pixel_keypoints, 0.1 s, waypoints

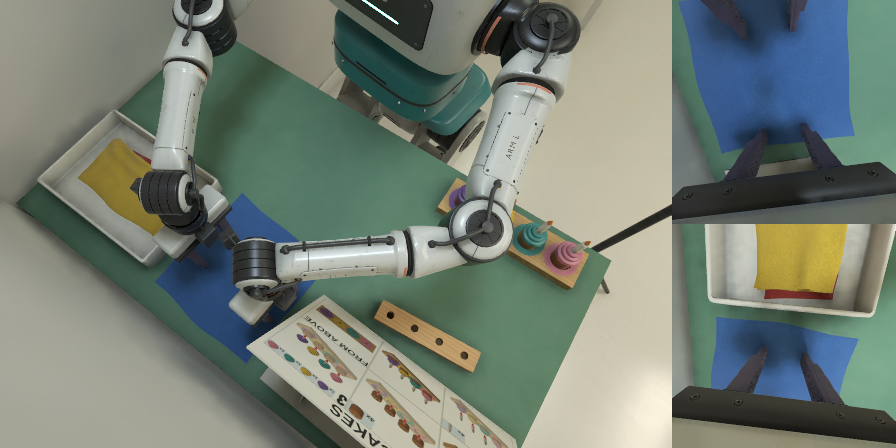R -242 50 834, 0 37 93, 62 -73 29, 62. L -109 150 796, 0 37 93, 62 -73 29, 62. Base. Camera 1590, 0 -37 -93

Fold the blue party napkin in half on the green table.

R363504503366558502394514503 L434594505457590504429639504 B500500500
